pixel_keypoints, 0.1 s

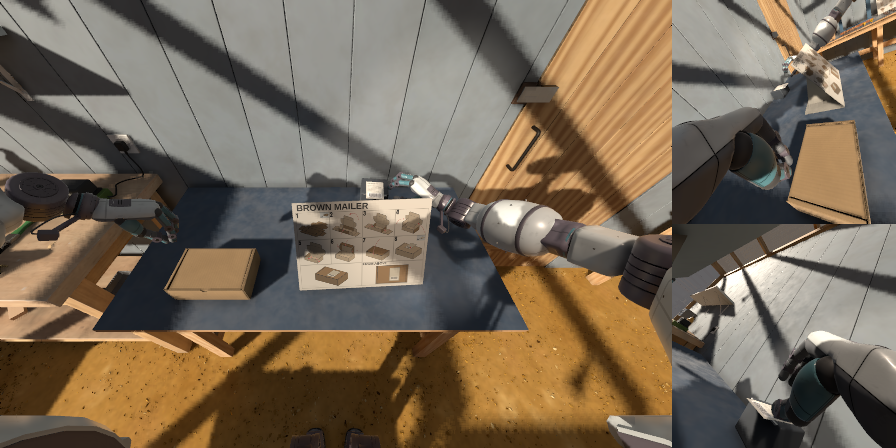R 233 -125 881, -65 -3 76, -43 -81 -40, 34, tips 21 30 154, 30 85 154, 6 86 155. L -498 39 664, 16 64 75, -82 51 -27, 0, tips 21 -51 152, 30 -66 155, 6 -64 154. Base. Head 0 49. Camera 1518, 0 -66 -75

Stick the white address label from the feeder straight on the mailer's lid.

R579454535555464529551450535t500501499i500500500m500500500 L299476501327522499337514502t500498499i500502499m500501501 B500500500 E501500
